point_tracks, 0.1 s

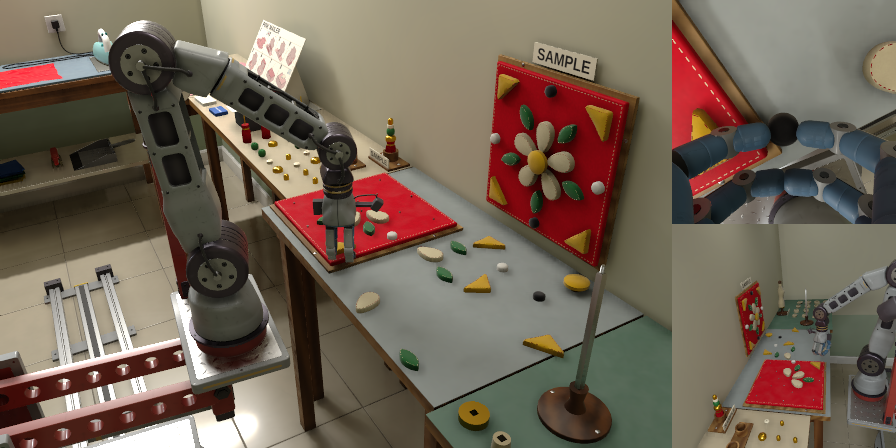R 13 67 1305, 5 87 49, -5 50 -87, 17, tips 18 -16 131, 18 17 132, -18 6 127, -18 -7 127. Base. Camera 756, -5 -87 -50
0: (338.0, 204.7, 1.246)
1: (341.3, 249.6, 1.321)
2: (340.5, 259.0, 1.289)
3: (0.018, -0.016, 0.131)
4: (0.018, 0.017, 0.132)
5: (-0.018, 0.006, 0.127)
6: (-0.018, -0.007, 0.127)
base: (0.000, 0.000, 0.000)

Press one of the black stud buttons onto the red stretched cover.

0: (324.4, 193.1, 1.290)
1: (328.0, 238.8, 1.359)
2: (327.3, 244.1, 1.340)
3: (0.019, -0.006, 0.126)
4: (0.018, 0.002, 0.124)
5: (-0.018, 0.003, 0.125)
6: (-0.018, -0.003, 0.125)
